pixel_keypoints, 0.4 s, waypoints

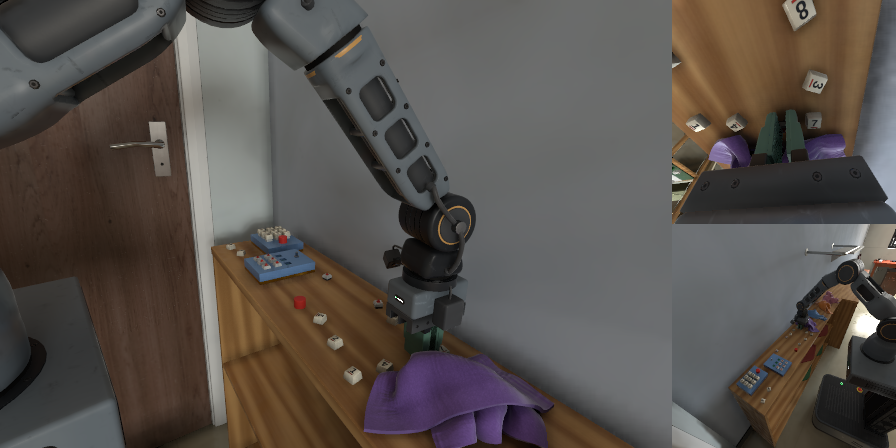R 120 172 475, -2 96 28, 87 -12 48, 9. Base. Camera 318, 2 -96 -28

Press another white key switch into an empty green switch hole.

R592565501578685505590678496 B500500500
